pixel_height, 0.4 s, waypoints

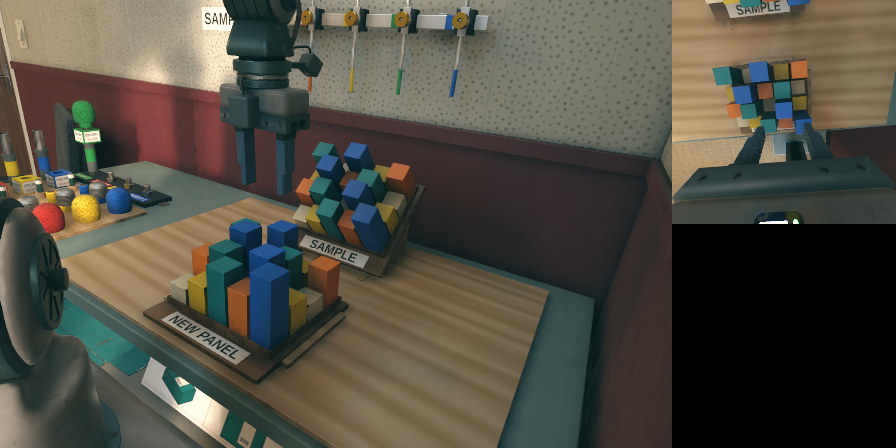R -84 162 534, 3 100 4, 83 0 -55, 54. Base. Camera 408, 3 38 92, 100 -7 0

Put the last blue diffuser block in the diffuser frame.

R264176250497500502500 B500500500
